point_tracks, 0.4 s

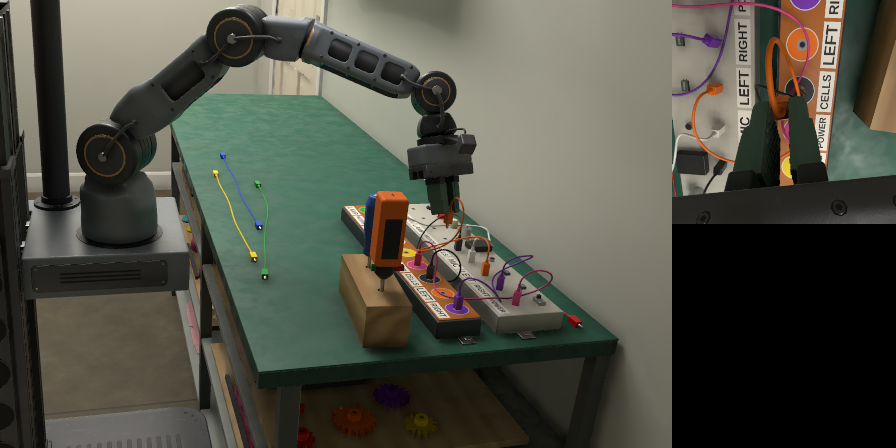R 182 -29 1254, 11 99 2, -88 10 -47, 11. Base. Camera 576, 8 -93 -36
0: (436.4, 134.4, 1.252)
1: (451.2, 204.9, 1.262)
2: (436.3, 206.6, 1.247)
base: (0.000, 0.000, 0.000)

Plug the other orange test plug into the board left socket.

0: (427.3, 185.6, 1.249)
1: (445.0, 255.8, 1.244)
2: (435.5, 257.3, 1.234)
